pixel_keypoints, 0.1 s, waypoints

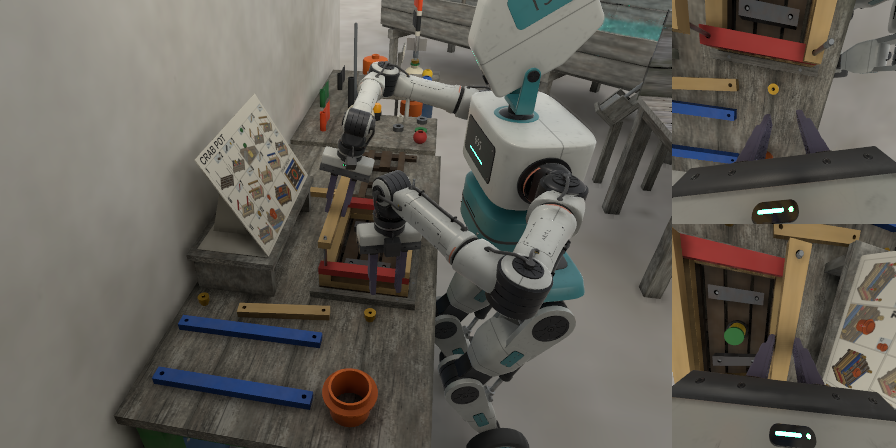R 0 -41 1316, -20 78 60, -96 -27 3, 33. L 111 141 1099, 1 81 58, 99 -8 10, 46. Base. Camera 900, -1 -81 -58

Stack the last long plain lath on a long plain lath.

R508428507506486507493480507 L547522496559582496528588496 B500500500
